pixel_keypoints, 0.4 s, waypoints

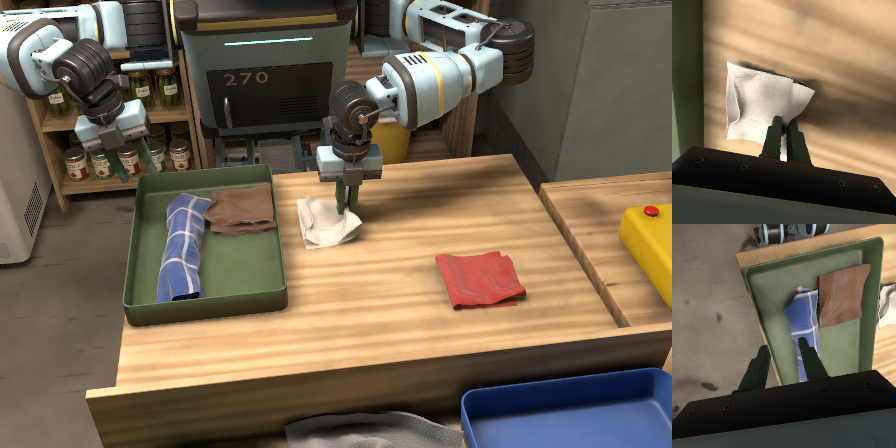R -352 -93 1252, 24 75 62, 96 -27 -4, 40. L 18 -33 1318, -6 79 62, 98 -7 18, 9. Base. Camera 832, -1 -78 -62

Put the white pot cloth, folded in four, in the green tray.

R272335500 L510300420510398419497399416 B500500500
